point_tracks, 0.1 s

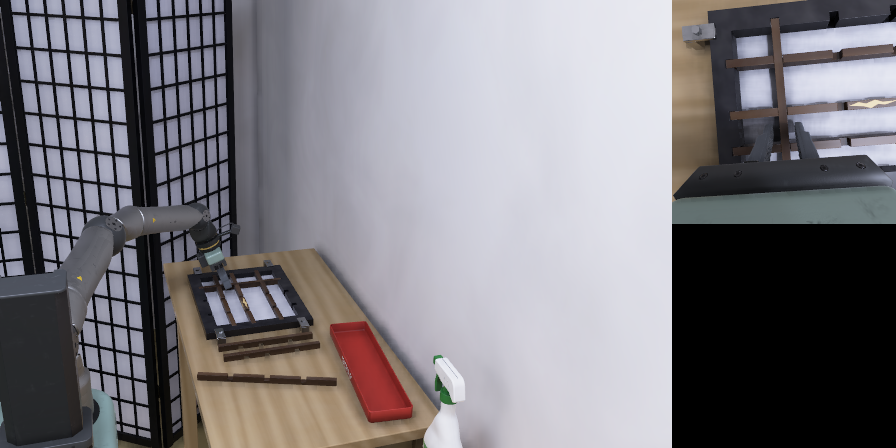R -321 169 2088, 30 85 44, 31 34 -88, 30. Camera 938, 3 -93 -36
0: (209.4, 246.4, 2.036)
1: (223.4, 277.2, 2.111)
2: (226.5, 284.3, 2.066)

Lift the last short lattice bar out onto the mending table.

0: (209.7, 249.2, 2.039)
1: (223.7, 279.7, 2.114)
2: (226.7, 286.9, 2.070)
